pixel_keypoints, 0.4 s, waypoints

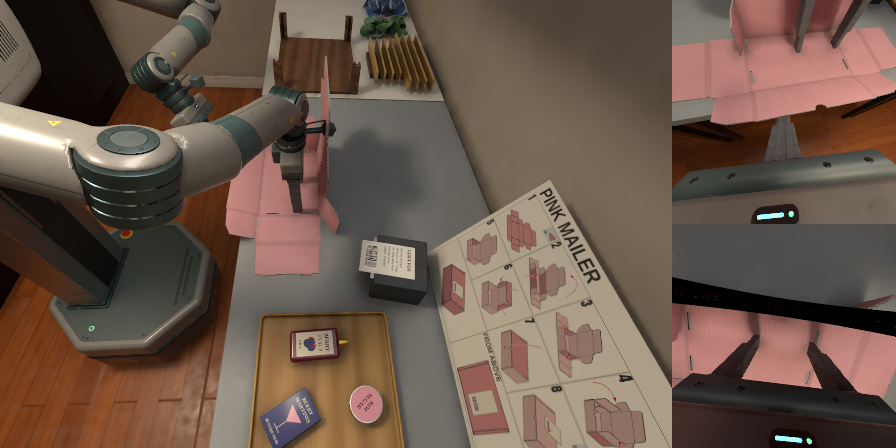R -100 -80 843, -1 58 82, 6 81 -58, 89. L -288 -188 895, 52 62 59, -4 70 -71, 0. Base. Camera 660, 6 -58 -81

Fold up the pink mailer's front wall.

R457407510460432511461483507 L386320484414383468416378471 B500500500
